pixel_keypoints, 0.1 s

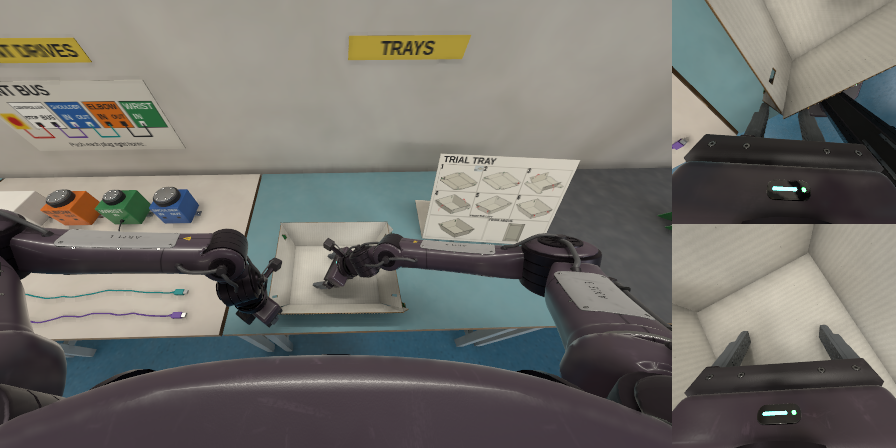R -38 153 738, -55 28 79, 40 -74 54, 100. L -185 241 601, 0 59 80, 83 45 -33, 42. Base. Head 0 54. Camera 705, 0 -59 -81

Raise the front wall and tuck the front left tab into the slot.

R509563519481597516497547521 L418609504439640506424622502 B500500500 E501500
